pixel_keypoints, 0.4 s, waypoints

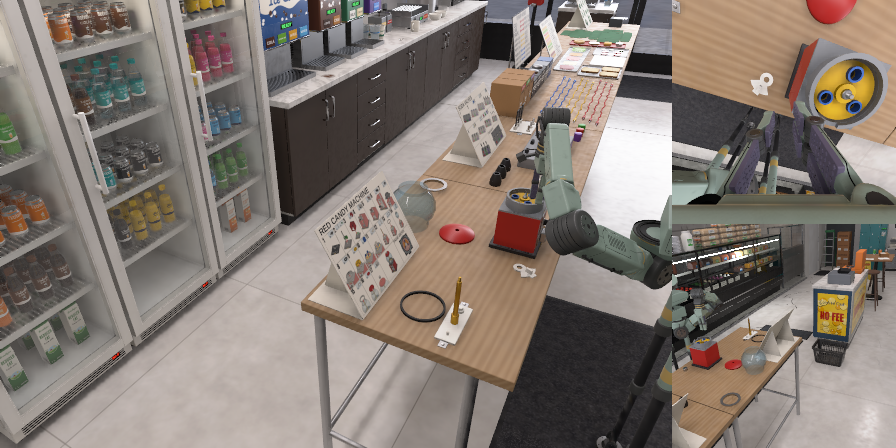R 623 -87 1526, 3 84 53, 22 -53 82, 23. Base. Camera 998, -3 -85 -53

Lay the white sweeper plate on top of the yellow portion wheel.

R706453497696509499701500493 B500500500
